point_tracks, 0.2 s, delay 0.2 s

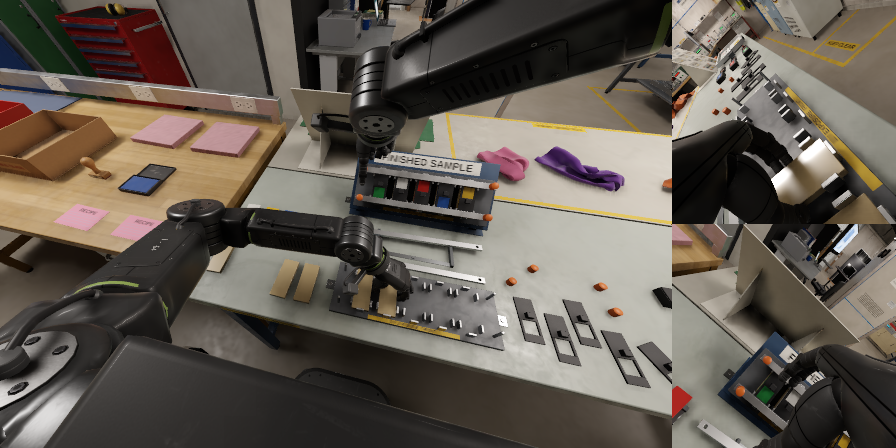R 61 -117 460, 0 62 79, 22 -77 60, 67, tips 13 -1 105, 20 76 106, 5 80 105, -8 34 56, -18 33 50. L 126 164 536, -1 62 78, -98 -17 13, 38, tips 12 -13 104, 20 -64 105, 5 -63 106, -9 -36 47, -18 -35 42. Base. Camera 1427, 0 -61 -79
0: (372.5, 104.7, 0.366)
1: (361.6, 179.3, 0.434)
2: (367.7, 153.0, 0.486)
3: (0.013, -0.001, 0.105)
4: (0.020, 0.076, 0.106)
5: (0.005, 0.080, 0.105)
6: (-0.008, 0.034, 0.056)
7: (-0.018, 0.033, 0.050)
10: (399.7, 268.9, 0.442)
11: (375.8, 289.8, 0.540)
12: (400.4, 294.8, 0.533)
13: (0.012, -0.013, 0.104)
14: (0.020, -0.064, 0.105)
15: (0.005, -0.063, 0.106)
16: (-0.009, -0.036, 0.047)
17: (-0.018, -0.035, 0.042)
base: (0.000, 0.000, 0.000)

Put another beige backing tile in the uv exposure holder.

0: (372.4, 104.7, 0.366)
1: (362.2, 176.7, 0.439)
2: (367.2, 155.1, 0.481)
3: (0.013, 0.008, 0.104)
4: (0.020, 0.070, 0.106)
5: (0.005, 0.072, 0.105)
10: (400.8, 266.4, 0.434)
11: (374.1, 287.6, 0.532)
12: (403.5, 293.6, 0.524)
13: (0.012, -0.007, 0.104)
14: (0.020, -0.071, 0.105)
15: (0.005, -0.071, 0.105)
16: (-0.009, -0.036, 0.049)
17: (-0.018, -0.034, 0.045)
